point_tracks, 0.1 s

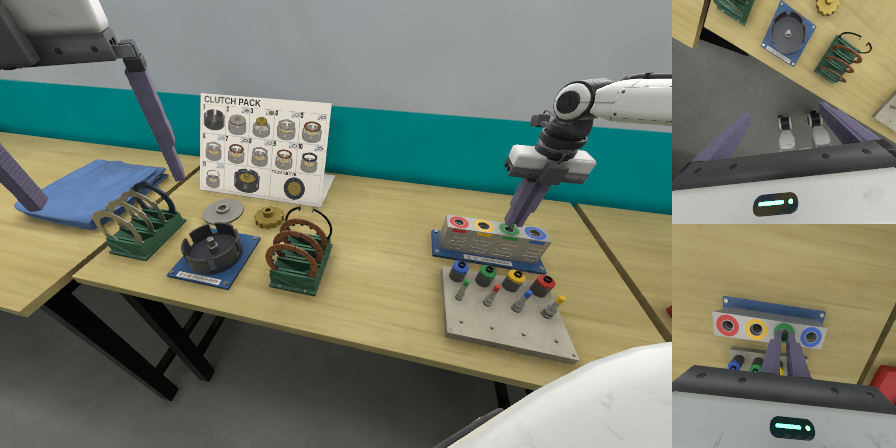R 409 -11 615, 0 75 66, 97 15 -17, 10. L -258 -49 307, 0 75 67, 91 -28 32, 128. Base. Camera 517, 0 -75 -66
0: (540.5, 172.6, 0.536)
1: (506.7, 217.3, 0.618)
2: (521.2, 219.3, 0.613)
10: (28.5, 58.9, 0.227)
11: (179.0, 166.3, 0.330)
12: (25.7, 196.6, 0.283)
base: (0.000, 0.000, 0.000)

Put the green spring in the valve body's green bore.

0: (537.1, 177.5, 0.544)
1: (505.1, 221.1, 0.627)
2: (517.8, 222.9, 0.622)
10: (28.9, 59.0, 0.227)
11: (179.1, 166.3, 0.330)
12: (26.0, 196.5, 0.283)
